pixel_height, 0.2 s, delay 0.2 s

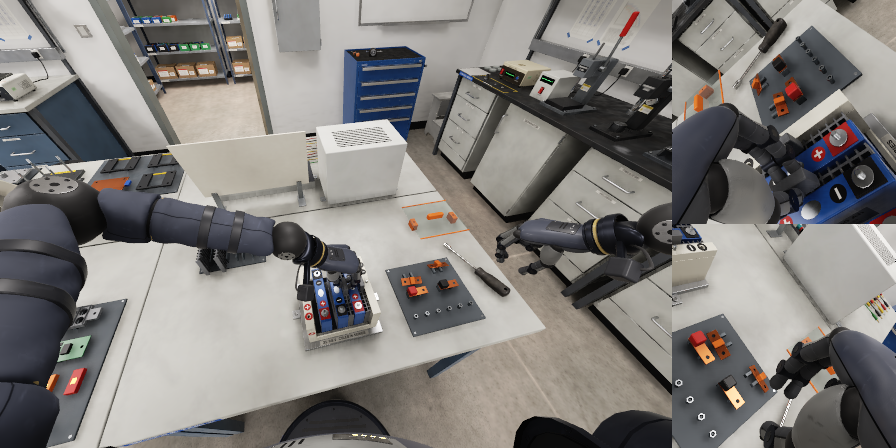R 381 433 282, 0 100 0, -62 0 79, 27, tips 15 26 124, 24 68 125, 6 68 125, -10 40 66, -21 39 60. L 22 547 295, 5 100 3, -98 5 -20, 8, tips 14 -35 125, 23 -58 125, 6 -58 126, -10 -43 56, -22 -42 51. Base. Camera 676, 0 74 67, 100 0 0

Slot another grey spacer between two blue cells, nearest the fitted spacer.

R513262243500500500501t500499500r500500500l500500500 L343280139500500500510t500505500i500496500m500494500r500501502l500501502 B500500500
